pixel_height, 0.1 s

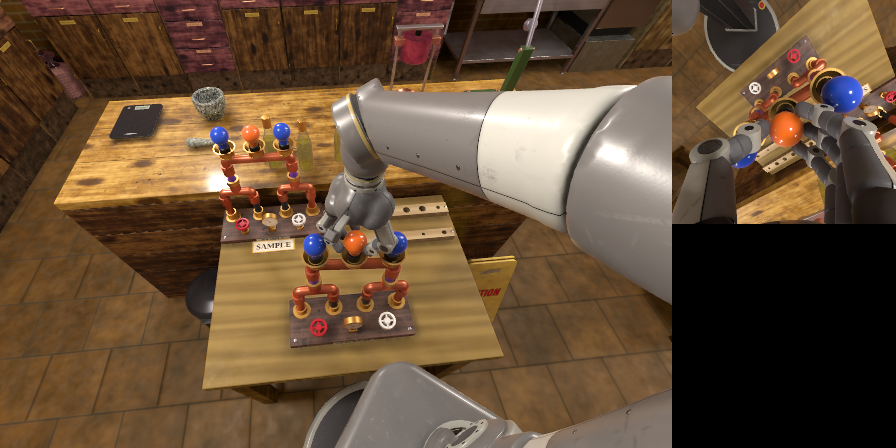R 42 520 322, 0 100 0, -82 0 57, 42, tips 0 -30 176, 30 22 177, 0 35 179, -30 23 177. Base. Head 32 55. Camera 922, 0 82 57, 100 0 0

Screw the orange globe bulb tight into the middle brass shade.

R356240399500550500485t500509498i500500499m500485497r500499500 B500500500 E499500
